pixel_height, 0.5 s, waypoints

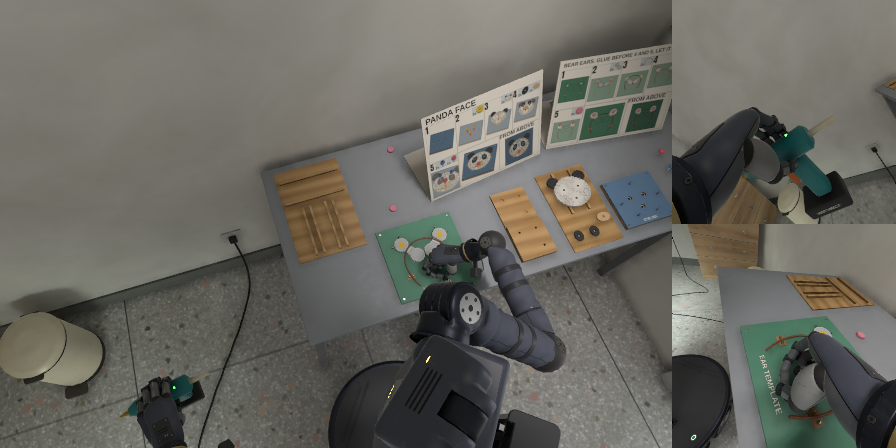R 281 1426 440, -14 93 -35, -92 0 38, 0, tips 17 39 106, 20 51 108, 6 43 69, -10 41 61, -21 40 55. L -376 1128 84, -26 83 50, 38 56 -73, 35, tips 16 -24 124, 22 -74 126, 5 -75 125, -12 -75 122, -26 -70 109. Base. Camera 1440, -1 92 40, 100 1 0

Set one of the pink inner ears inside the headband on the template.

R433277007500500500500t500501499i500499499m500500501r500500500l500500500 L170393313500500500485t502460482i499525493m500511497r500506499l500501500 B500500500
